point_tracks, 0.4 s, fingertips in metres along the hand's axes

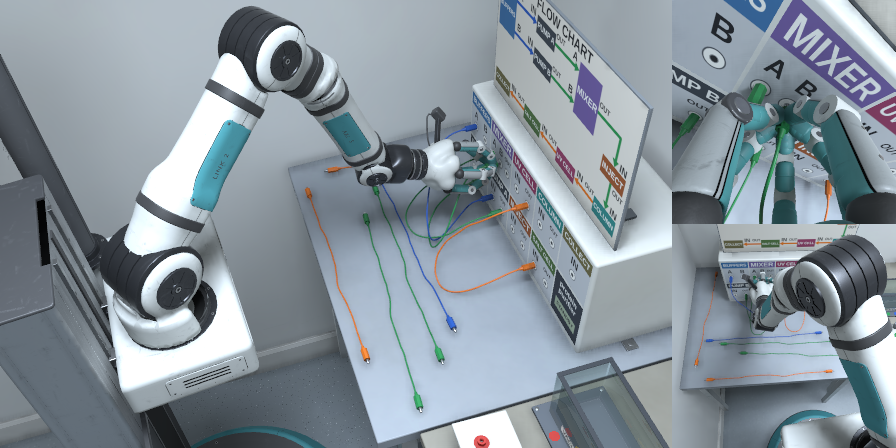R 304 -115 1464, 94 -1 35, 17 87 -46, 7, tips 0 -12 144, 12 -3 144, 7 8 143, -6 10 143, -12 -4 143. Camera 1170, -10 -69 -72
0: (433.7, 164.1, 1.422)
1: (485.4, 159.8, 1.470)
2: (489.0, 171.0, 1.458)
3 thumb: (0.000, -0.012, 0.144)
4 index: (0.012, -0.003, 0.144)
5 middle: (0.007, 0.008, 0.143)
6 ring: (-0.006, 0.010, 0.143)
7 little: (-0.012, -0.004, 0.143)

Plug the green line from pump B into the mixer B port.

0: (434.0, 169.6, 1.432)
1: (485.8, 156.0, 1.475)
2: (492.6, 174.5, 1.455)
3 thumb: (0.000, 0.013, 0.124)
4 index: (-0.023, 0.008, 0.111)
5 middle: (-0.014, -0.020, 0.110)
6 ring: (0.014, -0.019, 0.111)
7 little: (0.023, 0.008, 0.110)
